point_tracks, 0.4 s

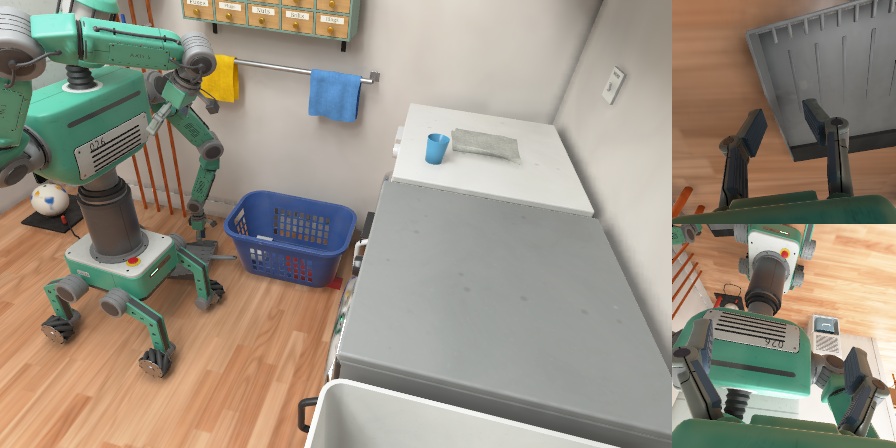R -431 -259 1082, -56 56 61, -30 56 -78, 116. L -678 75 2130, -8 80 60, -4 60 -80, 40. Base. Camera 1455, 7 -80 -60
0: (182.3, 86.3, 1.008)
1: (182.0, 112.5, 1.135)
2: (149.7, 132.1, 1.029)
10: (197.8, 218.8, 2.058)
11: (198.9, 241.7, 2.106)
12: (202.4, 234.2, 2.154)
base: (0.000, 0.000, 0.000)

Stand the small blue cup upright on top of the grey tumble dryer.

0: (182.7, 88.4, 1.012)
1: (182.3, 114.2, 1.138)
2: (150.2, 134.0, 1.032)
10: (197.9, 219.5, 2.060)
11: (198.9, 242.3, 2.108)
12: (202.5, 234.9, 2.156)
